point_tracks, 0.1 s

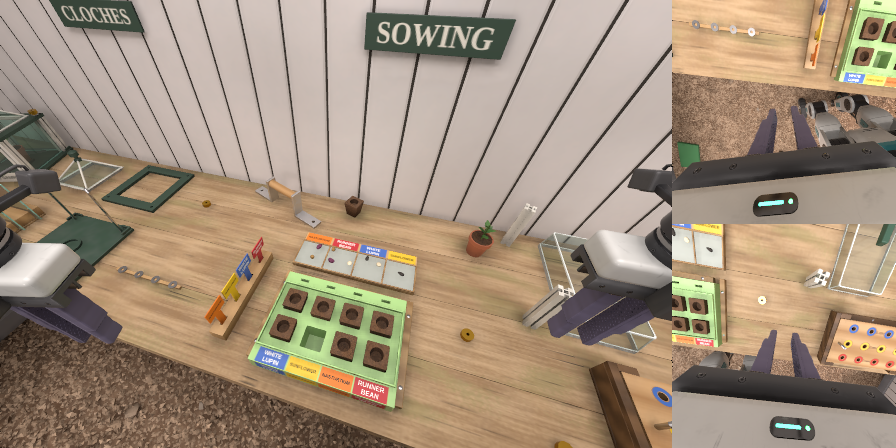R 330 147 367, 0 70 72, 96 20 -19, 27. L -331 148 364, 0 69 72, 100 2 -2, 27. Base. Head 0 46. Camera 561, 0 -70 -72
0: (645.2, 282.7, 0.280)
1: (553.4, 324.1, 0.371)
2: (591.9, 333.3, 0.362)
10: (20.5, 284.3, 0.278)
11: (112.0, 330.7, 0.363)
12: (78.5, 329.7, 0.364)
base: (0.000, 0.000, 0.000)
head: (-0.001, 0.802)

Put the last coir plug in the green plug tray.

0: (645.1, 282.8, 0.280)
1: (553.3, 324.0, 0.371)
2: (591.8, 333.3, 0.362)
10: (21.4, 284.3, 0.278)
11: (112.5, 330.6, 0.364)
12: (79.1, 329.6, 0.365)
base: (0.000, 0.000, -0.002)
